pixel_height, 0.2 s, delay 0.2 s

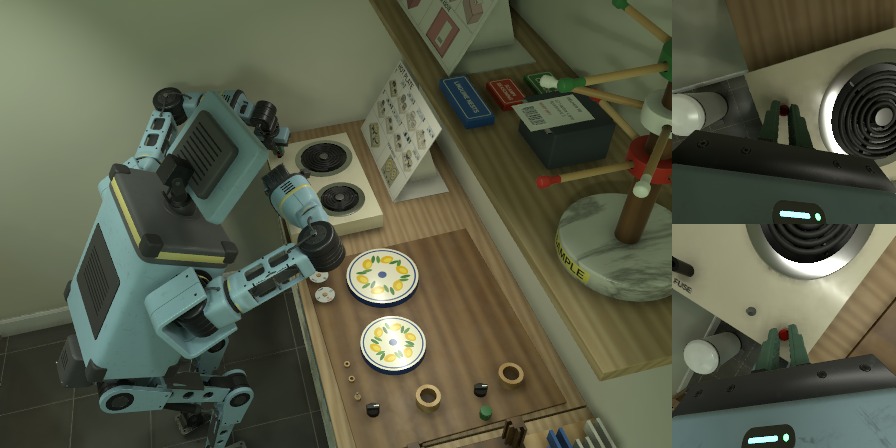R -190 1332 1385, 17 94 30, 86 1 -51, 14. L -272 1332 1705, 10 94 32, 97 -1 -26, 13. Base. Camera 1420, -4 70 71, 100 6 0

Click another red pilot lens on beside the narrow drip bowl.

R298214091501500500515 L278149094500500500511 B500500500
